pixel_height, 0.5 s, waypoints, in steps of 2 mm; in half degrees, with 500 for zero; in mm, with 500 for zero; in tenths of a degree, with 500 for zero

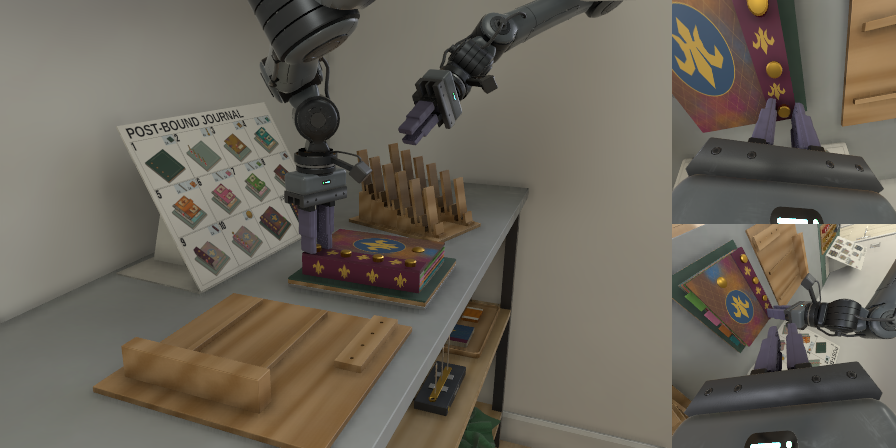R 129 160 1057, -59 54 -59, -35 -84 -41, 13. L -34 327 958, 0 100 0, -73 -1 -69, 24. Base. Camera 1220, 0 29 96, 100 1 0

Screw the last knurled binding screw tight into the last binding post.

R409132530 L316242446500473500486 B500500500
